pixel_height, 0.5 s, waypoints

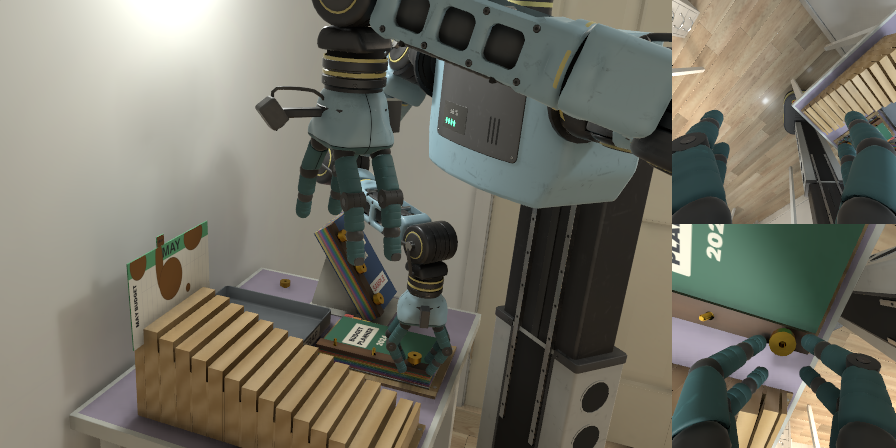R 174 602 1013, -1 100 0, 100 1 -5, 33, tips 18 -24 131, 19 24 131, -19 24 131, -19 -25 131. L 21 220 619, 0 100 0, -40 0 92, 112, tips 19 66 131, 19 -66 131, -19 -66 131, -19 66 131. Base. Camera 663, 2 33 94, 100 -6 0

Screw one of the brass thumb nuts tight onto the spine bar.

R424357061501358500499t500500501i500500500m500499500r500500500 L344224443 B500500500
